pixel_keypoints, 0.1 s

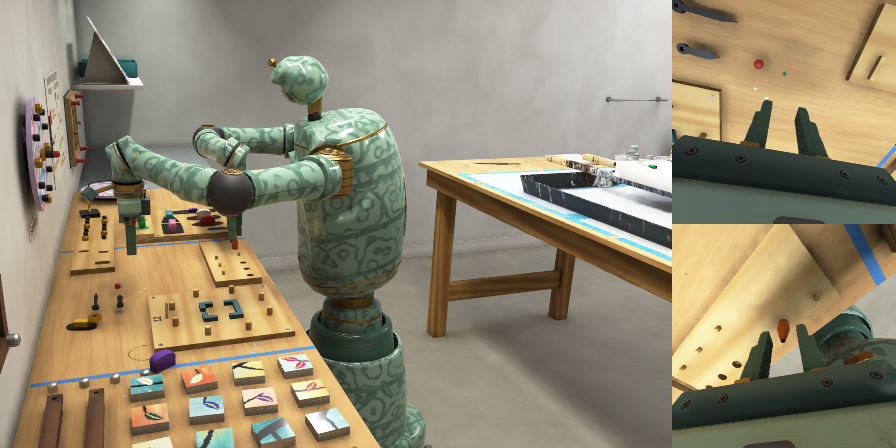R -268 24 1653, -2 96 28, 20 -27 94, 31. L -467 52 1420, -4 96 28, -33 -28 90, 30. Base. Camera 557, 3 -96 -28

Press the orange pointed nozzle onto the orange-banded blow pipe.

R398459504395528504402519503 B500500500
